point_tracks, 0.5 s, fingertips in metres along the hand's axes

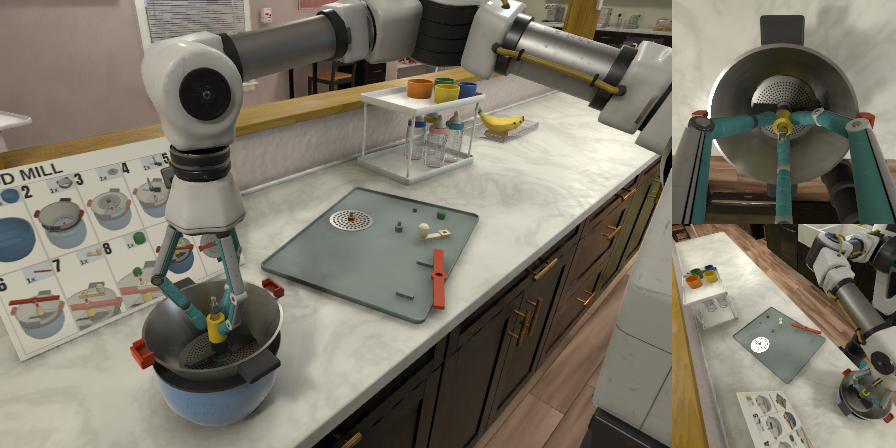R -152 123 558, -5 88 48, 97 -7 23, 16, tips 0 -16 198, 12 7 199, -12 7 199. Base. Camera 504, 2 -88 -48
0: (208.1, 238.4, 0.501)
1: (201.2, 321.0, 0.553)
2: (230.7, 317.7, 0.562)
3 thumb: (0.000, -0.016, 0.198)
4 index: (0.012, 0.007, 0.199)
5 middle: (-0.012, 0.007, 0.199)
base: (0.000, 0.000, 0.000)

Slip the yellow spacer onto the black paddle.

0: (208.7, 242.1, 0.502)
1: (200.6, 324.3, 0.555)
2: (232.1, 320.6, 0.564)
3 thumb: (0.000, -0.018, 0.199)
4 index: (0.014, 0.008, 0.199)
5 middle: (-0.014, 0.008, 0.199)
